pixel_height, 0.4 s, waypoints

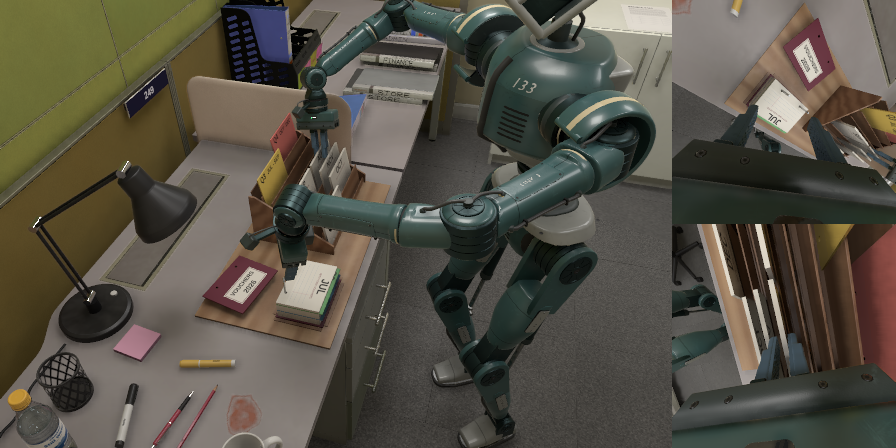R -59 900 1302, 7 93 -36, -94 18 29, 13. L -118 818 805, -16 94 30, -22 -33 92, 70. Base. Camera 1047, -1 67 74, 100 2 0

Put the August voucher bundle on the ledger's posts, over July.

R320152147500500500487 L285257229 B500500500
